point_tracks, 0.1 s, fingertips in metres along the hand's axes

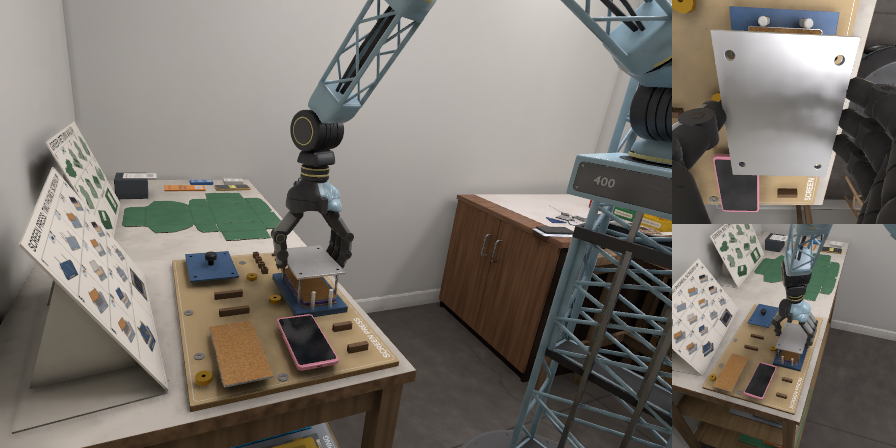R -58 72 909, -7 94 33, 92 -7 39, 103, tips 0 -65 176, 30 61 178, 0 61 178, -30 61 178. Camera 472, 9 -94 -32
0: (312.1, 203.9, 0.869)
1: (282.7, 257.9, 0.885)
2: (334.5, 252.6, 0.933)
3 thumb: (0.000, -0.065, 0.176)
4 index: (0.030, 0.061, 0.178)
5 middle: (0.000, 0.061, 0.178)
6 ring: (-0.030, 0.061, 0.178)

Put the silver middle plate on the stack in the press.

0: (312.4, 204.5, 0.869)
1: (286.2, 258.2, 0.888)
2: (331.7, 253.5, 0.930)
3 thumb: (0.000, -0.052, 0.176)
4 index: (0.030, 0.053, 0.178)
5 middle: (0.000, 0.053, 0.178)
6 ring: (-0.030, 0.053, 0.178)
